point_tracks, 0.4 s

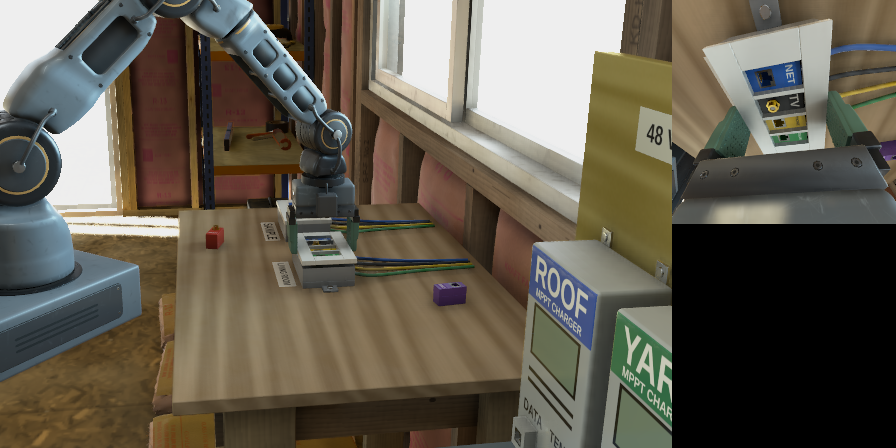R -22 31 1376, -2 96 29, 99 -3 17, 87. Base. Camera 480, 1 -96 -29
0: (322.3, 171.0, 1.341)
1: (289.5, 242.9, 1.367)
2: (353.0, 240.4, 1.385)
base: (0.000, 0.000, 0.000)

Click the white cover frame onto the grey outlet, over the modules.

0: (322.1, 174.9, 1.343)
1: (292.3, 246.5, 1.370)
2: (350.1, 244.2, 1.386)
